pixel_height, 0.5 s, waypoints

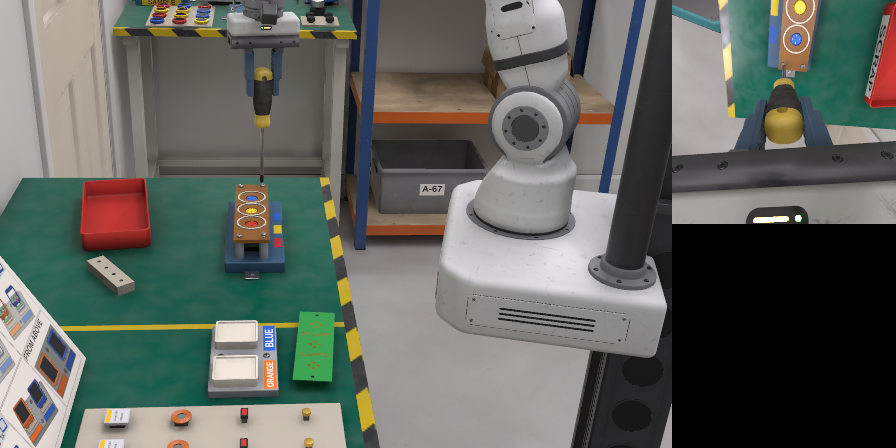R -105 455 1396, -1 100 0, -96 -1 -27, 31. Base. Camera 691, 2 45 89, 100 -4 0

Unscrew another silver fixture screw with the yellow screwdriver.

R263090231500609500469 B500500500
